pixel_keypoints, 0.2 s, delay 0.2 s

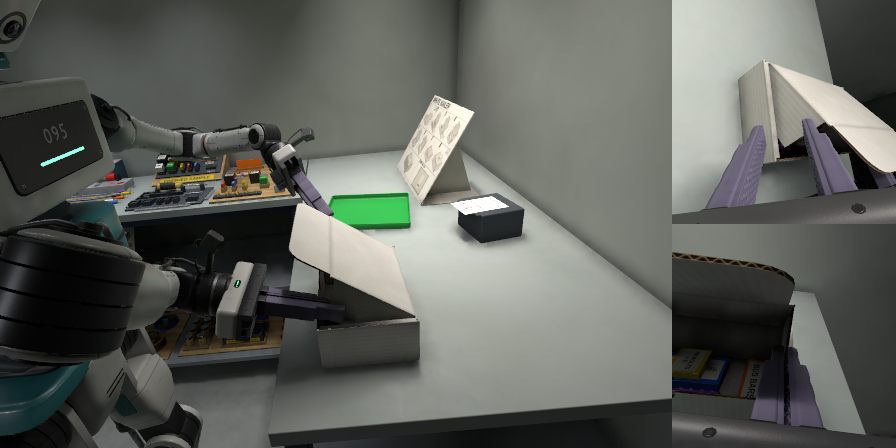R 1 132 588, 99 15 8, 1 44 -90, 2. L -19 -13 816, 58 74 -35, -6 -39 -92, 41. Base. Camera 467, -10 -90 -42

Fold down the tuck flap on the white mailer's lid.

R421612500500621497500632504 L472420526485456489482491480 B500500500
